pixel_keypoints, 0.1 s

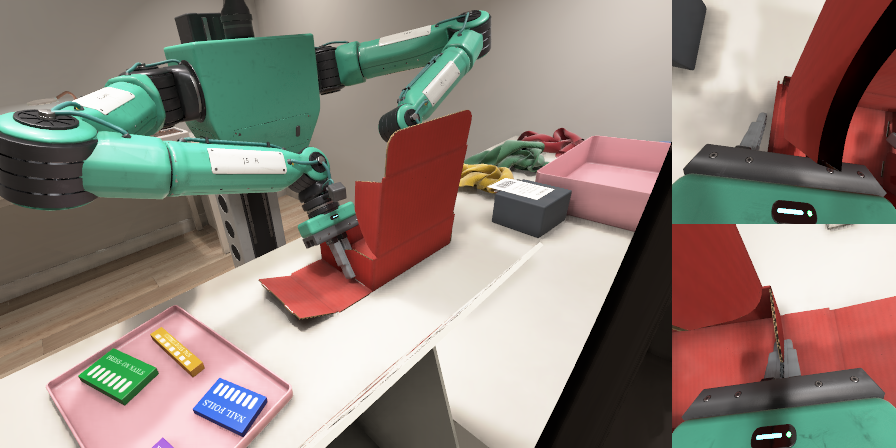R 29 89 652, 41 91 3, -76 36 -54, 3. L 200 -14 751, 31 95 10, -79 31 -52, 50. Base. Camera 1184, -9 -88 -46

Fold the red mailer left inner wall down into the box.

R488489507516572506510578510 L574411498581496501600484496 B500500500
